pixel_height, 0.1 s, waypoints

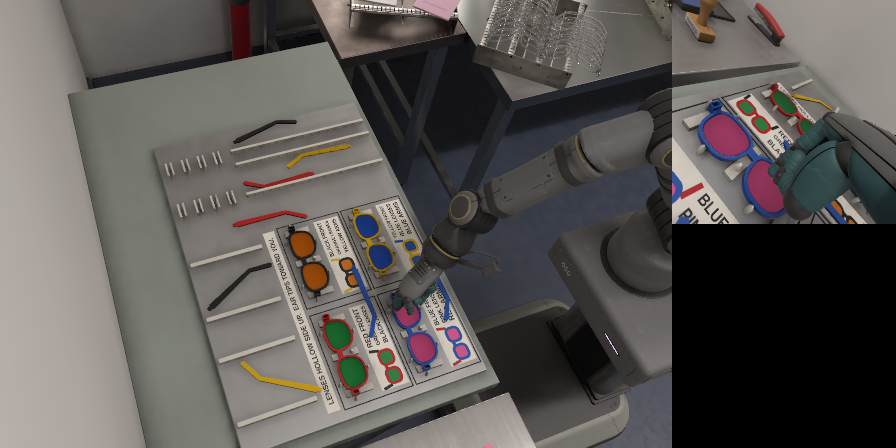R 219 1039 469, 4 99 -14, -84 -4 -54, 0, tips 18 38 67, 15 40 104, 5 37 62. Base. Camera 1088, 7 85 52, 100 -9 0

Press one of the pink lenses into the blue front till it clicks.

R413318048497458506500t500500500i500501500m500500500 B499501500
